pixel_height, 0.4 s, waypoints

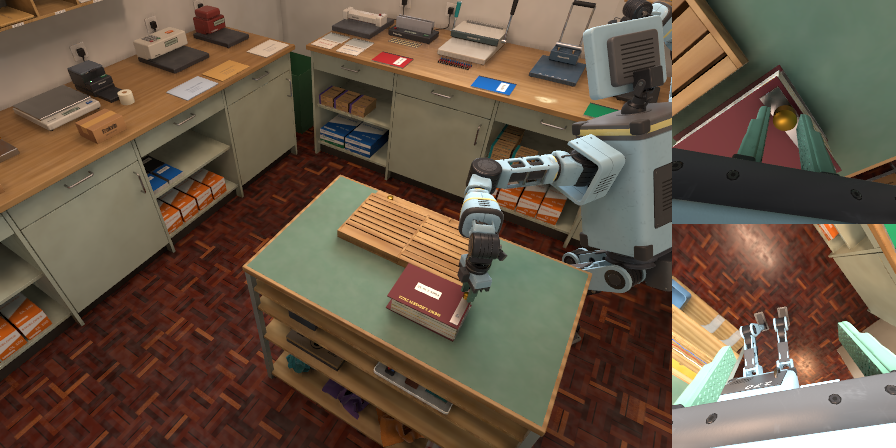R 1069 732 1653, 0 100 0, 90 0 44, 110. L 398 1071 820, 0 100 0, 19 0 -98, 30. Base. Camera 1166, 0 69 72, 100 0 0

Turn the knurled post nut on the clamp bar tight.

R611065434 L467292095500399500500 B500500500
